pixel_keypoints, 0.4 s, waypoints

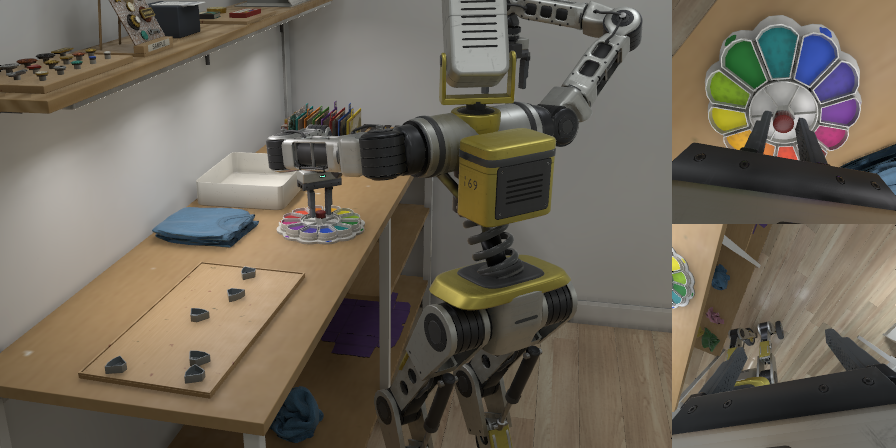R 434 -355 2098, 2 93 36, 88 -19 43, 110. L -42 -34 2198, 2 93 36, -91 17 -37, 35. Base. Camera 1588, -2 -93 -36

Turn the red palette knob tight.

R668224500 L482416500478483495489474505 B500500500
